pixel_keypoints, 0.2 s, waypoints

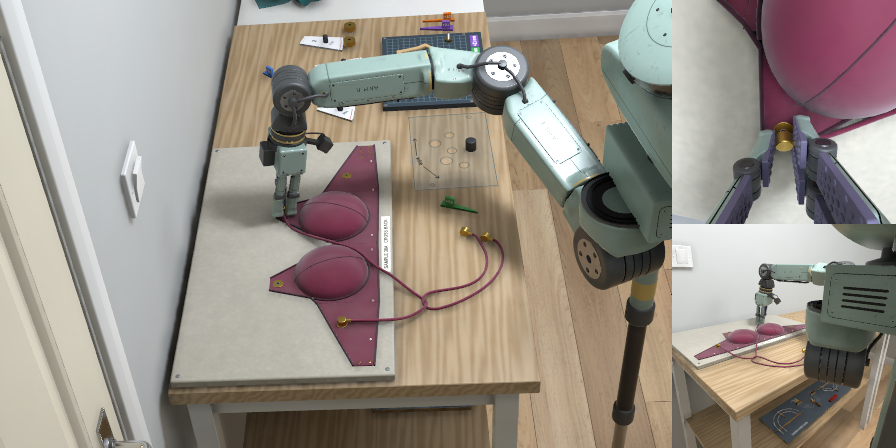R -100 -39 2095, -9 79 61, 31 61 -73, 15. Base. Camera 1366, -8 -76 -65

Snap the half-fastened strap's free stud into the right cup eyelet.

R450389501444461500449475502 B500500500
